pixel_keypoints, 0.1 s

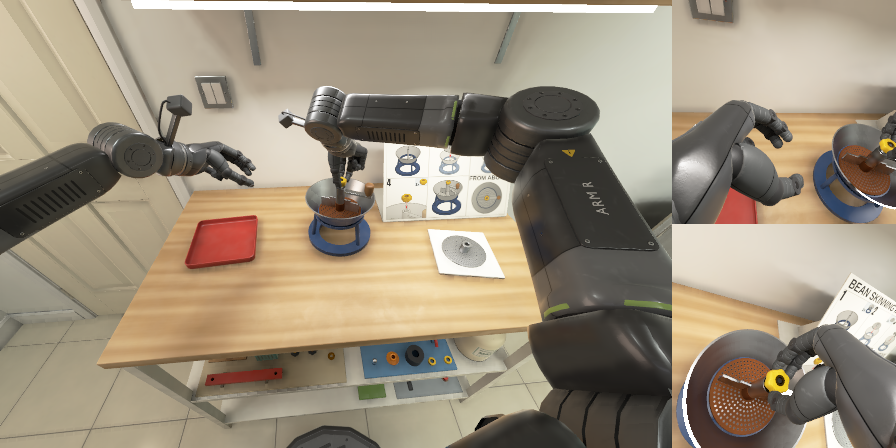R 14 -113 639, -1 73 68, 42 -62 67, 21, tips 15 28 124, 25 65 126, 6 64 125, -10 40 61, -21 39 55. L -200 -111 565, 68 40 62, 25 66 -71, 40, tips 15 -19 124, 24 -74 125, 7 -75 125, -10 -41 66, -21 -39 60. Base. Head -20 41. Camera 548, 1 -73 -68

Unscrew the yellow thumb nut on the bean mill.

R506365500504437507504429493t502511497i499491498m500496498r500500498l500500499 L358378501412438497412415505t500501500i500500500m500500500r500500499l501500499 B500500500
